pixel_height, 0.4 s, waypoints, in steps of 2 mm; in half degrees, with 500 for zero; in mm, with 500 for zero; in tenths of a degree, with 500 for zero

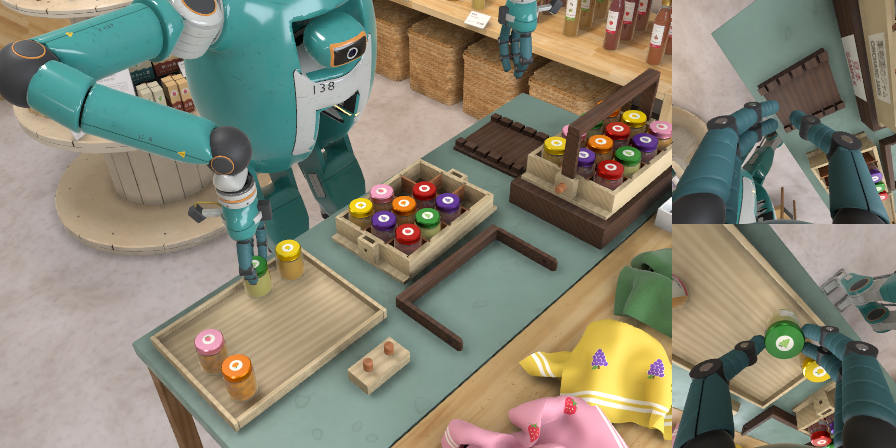R -206 832 882, 1 100 3, 1 -3 100, 38, tips 0 -28 145, 12 27 146, -12 26 147. L 298 750 1323, -1 100 1, 20 1 -98, 12, tips 0 15 146, 12 -14 147, -12 -14 146. Base. Camera 1711, -5 65 76, 100 8 0

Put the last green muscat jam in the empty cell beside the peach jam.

R260230469500500500485t500525491i500480494m500480494 L514066481500500500499t500500500i500501500m500501500 B500500500
